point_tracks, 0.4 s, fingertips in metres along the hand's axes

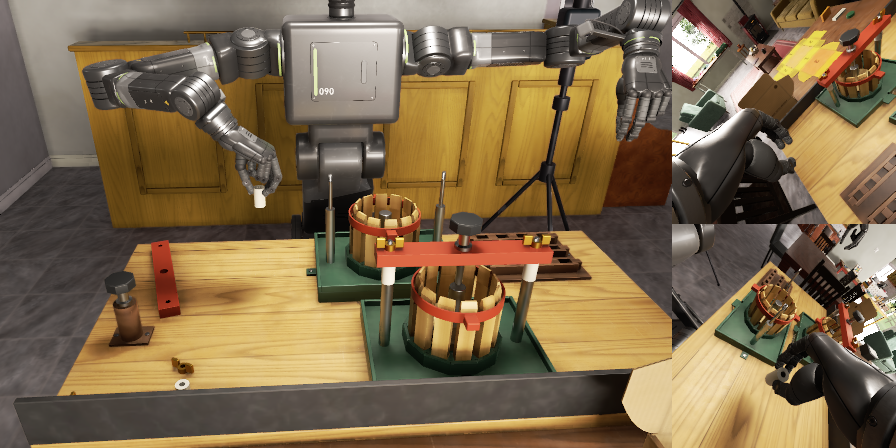R -160 -74 1089, -1 89 46, 100 1 0, 15, tips 15 31 124, 24 61 125, 6 61 125, -10 43 56, -22 42 51. L 546 -177 995, 0 89 46, 19 -45 87, 19, tips 15 -29 125, 24 -64 126, 7 -64 126, -10 -40 66, -21 -39 60. Base. Camera 674, 0 -89 -46
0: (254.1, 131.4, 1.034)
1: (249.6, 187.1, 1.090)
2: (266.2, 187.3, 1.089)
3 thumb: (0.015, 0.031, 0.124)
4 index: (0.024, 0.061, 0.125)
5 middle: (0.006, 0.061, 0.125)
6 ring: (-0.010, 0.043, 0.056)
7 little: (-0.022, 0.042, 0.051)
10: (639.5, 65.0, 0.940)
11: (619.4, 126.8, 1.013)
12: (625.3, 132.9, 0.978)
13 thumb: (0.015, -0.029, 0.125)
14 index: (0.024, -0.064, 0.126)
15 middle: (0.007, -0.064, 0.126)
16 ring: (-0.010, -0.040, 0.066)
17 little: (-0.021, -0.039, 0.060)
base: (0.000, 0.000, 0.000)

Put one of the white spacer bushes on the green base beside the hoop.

0: (306.8, 102.1, 1.042)
1: (303.4, 158.9, 1.098)
2: (313.0, 158.8, 1.098)
3 thumb: (0.016, 0.043, 0.121)
4 index: (0.023, 0.056, 0.124)
5 middle: (0.006, 0.056, 0.123)
6 ring: (-0.011, 0.042, 0.056)
7 little: (-0.022, 0.041, 0.051)
10: (639.7, 65.1, 0.940)
11: (619.6, 126.9, 1.012)
12: (625.5, 133.0, 0.978)
